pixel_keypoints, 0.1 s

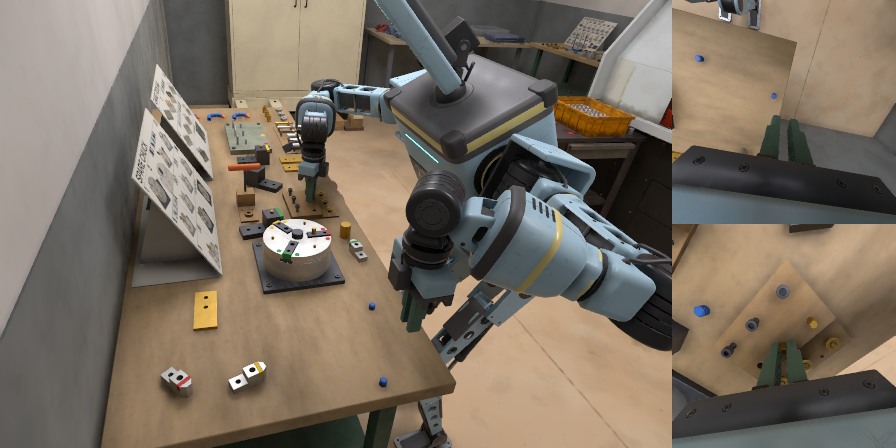R -76 -82 1304, -8 85 53, 27 -49 83, 10. L 117 148 685, -7 85 53, 28 52 -80, 12. Base. Camera 661, 8 -85 -53

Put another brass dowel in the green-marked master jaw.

R476402500472460503475455497 L587548500
